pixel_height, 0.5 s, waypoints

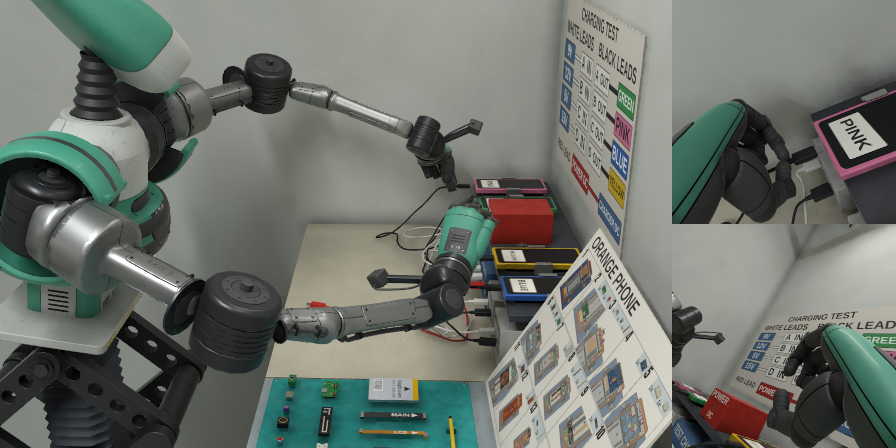R 208 503 1268, 38 30 88, 15 -95 26, 7, tips 17 31 106, 18 63 107, 6 43 74, -10 40 66, -21 39 60. L 246 596 1732, 34 92 18, -3 20 -98, 0, tips 16 -37 107, 19 -52 109, 7 -45 63, -10 -43 56, -22 -42 51. Base. Camera 714, -1 36 93, 100 2 0

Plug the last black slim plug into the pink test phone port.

R469226210i500499500m500500501r500499500l500500500 L457186118500500500500t505479486i505520482m500500500r500500500l500500500 B500500500
